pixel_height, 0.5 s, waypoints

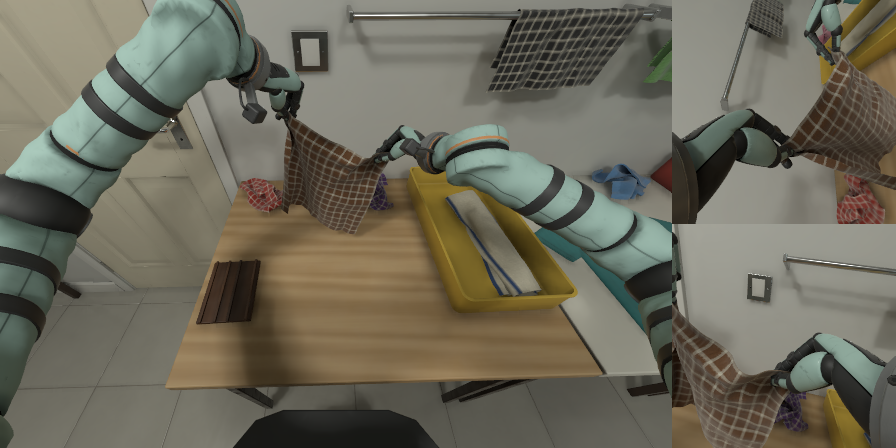R 88 281 436, -62 72 31, 15 -28 95, 0, tips 12 35 105, 18 40 105, 3 37 105. L -93 205 451, -17 91 38, -72 15 -68, 0, tips 13 -42 102, 19 -45 106, 4 -29 100. Base. Head 0 40. Camera 558, 0 74 67, 100 0 0

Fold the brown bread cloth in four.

R384148291496495482500t505535479i496477486m502489493 L285120343491480477501t504475483i496527485m501503497 B500500500
